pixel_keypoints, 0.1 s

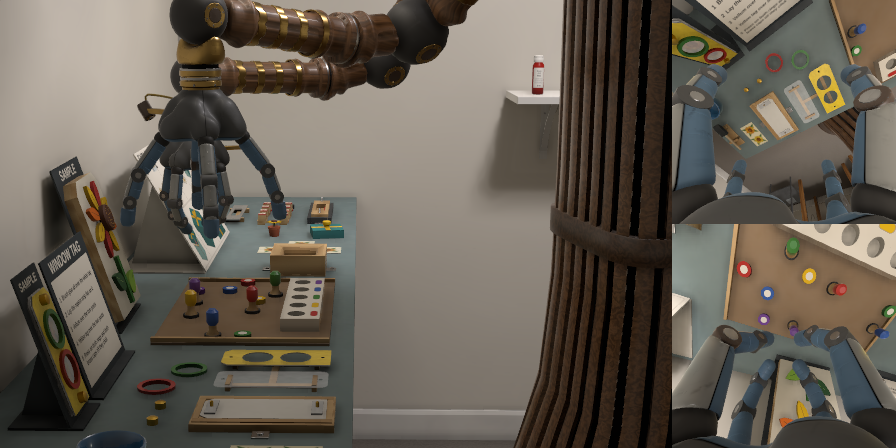R -271 -3 2041, 1 98 19, -46 17 -87, 46, tips 0 -33 179, 33 0 179, 0 32 179, -32 0 179. L -192 -17 1530, 0 98 20, -20 -19 96, 195, tips 0 110 179, 110 0 179, 0 -110 179, -110 0 179. Base. Camera 1365, 0 -98 -20

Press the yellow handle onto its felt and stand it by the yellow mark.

R359430495370517493349525498t500500499i500500499m500500500r500500500 L366359500 B500500500
